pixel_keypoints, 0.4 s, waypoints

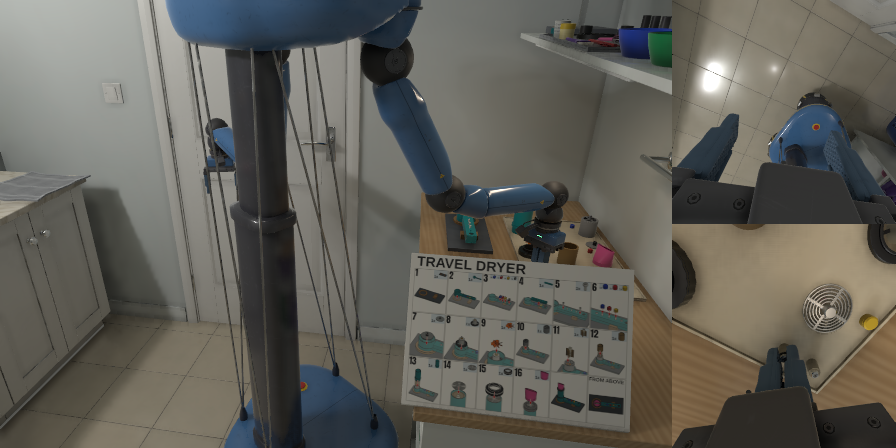R 581 125 1371, 0 91 42, 54 35 -76, 8. L -414 -129 1759, 0 91 42, 100 -4 8, 94. Base. Camera 1547, 0 -91 -42

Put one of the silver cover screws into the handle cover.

R706489496696544494702548499 B500500500
